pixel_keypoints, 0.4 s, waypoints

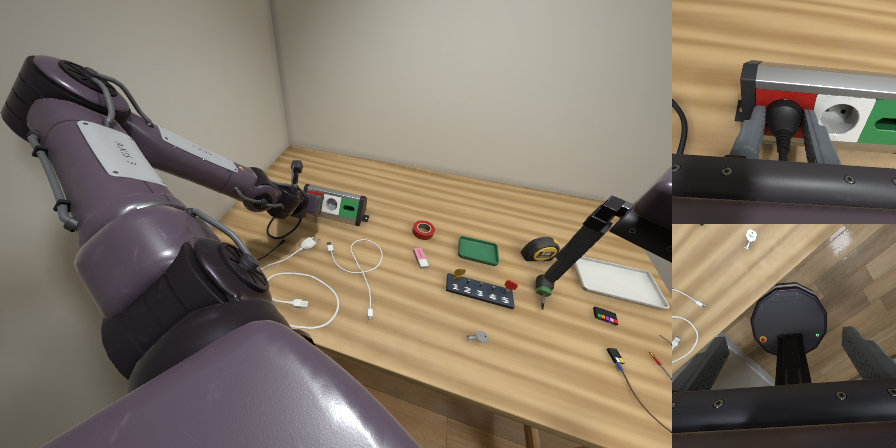R 259 80 236, 0 71 70, 59 57 -57, 110. L -70 -71 816, 26 -9 96, 95 23 -23, 35. Camera 584, 0 -71 -71

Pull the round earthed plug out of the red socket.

R907487492718563496883738494 L460463498479465503472462493
